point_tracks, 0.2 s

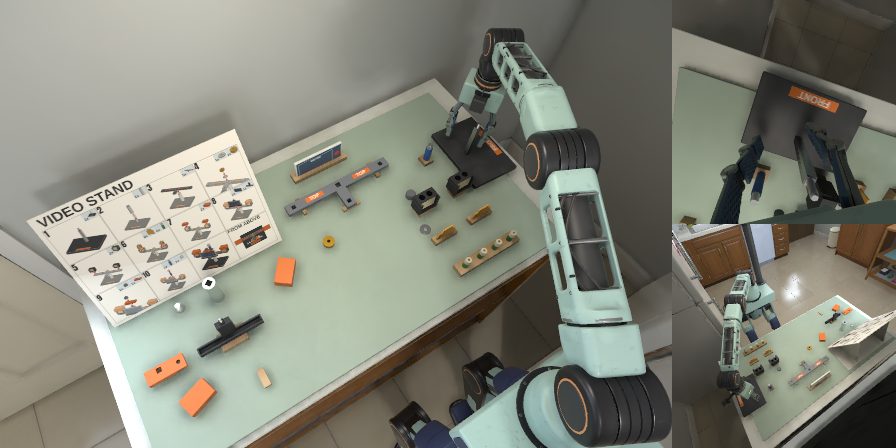R 345 -239 1165, -2 48 87, 90 39 -20, 74. Base. Camera 987, 0 -47 -88
0: (478.9, 99.7, 1.060)
1: (448.4, 126.7, 1.174)
2: (482.3, 138.9, 1.156)
base: (0.000, 0.000, 0.000)

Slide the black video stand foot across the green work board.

0: (487.0, 99.1, 1.041)
1: (458.9, 125.3, 1.157)
2: (485.3, 140.5, 1.134)
